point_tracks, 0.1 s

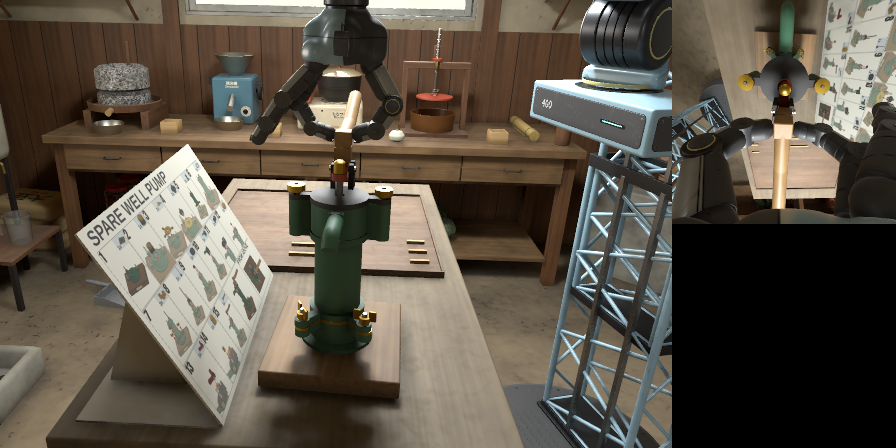R 10 -122 795, -2 93 38, -99 -6 11, 21, tips 0 -24 158, 30 116 164, 0 20 160, -30 117 163. Base. Camera 1392, 2 -93 -37
0: (343.9, 50.4, 0.750)
1: (356.3, 138.3, 0.793)
2: (327.6, 137.0, 0.797)
3: (0.000, -0.024, 0.158)
4: (0.030, 0.116, 0.164)
5: (0.000, 0.020, 0.160)
6: (-0.030, 0.117, 0.163)
base: (0.000, 0.000, 0.000)

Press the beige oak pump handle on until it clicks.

0: (344.0, 48.6, 0.749)
1: (355.1, 136.7, 0.792)
2: (328.8, 135.5, 0.796)
3: (0.000, -0.023, 0.158)
5: (0.000, 0.018, 0.159)
6: (-0.030, 0.116, 0.164)
